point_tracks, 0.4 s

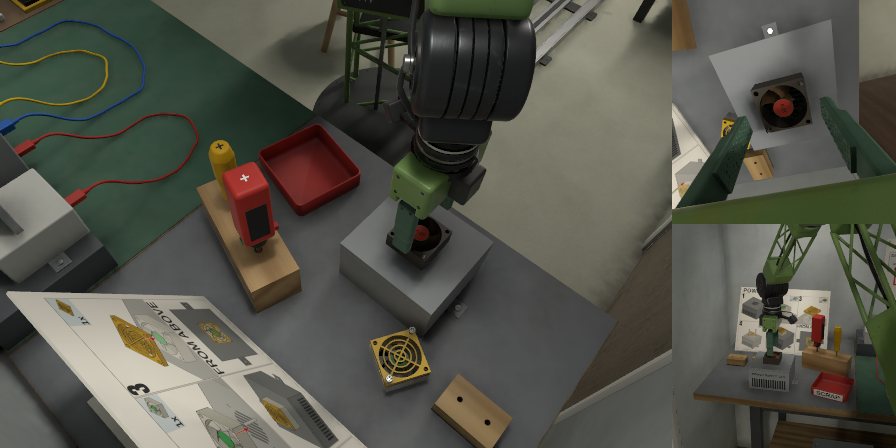R 109 -3 636, -1 54 84, 67 -62 41, 76. Camera 1472, 1 -53 -85
0: (440.4, 158.6, 0.535)
1: (398.7, 245.3, 0.617)
2: (445.0, 197.5, 0.656)

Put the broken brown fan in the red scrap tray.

0: (439.2, 163.1, 0.541)
1: (397.9, 248.3, 0.623)
2: (443.9, 200.8, 0.662)
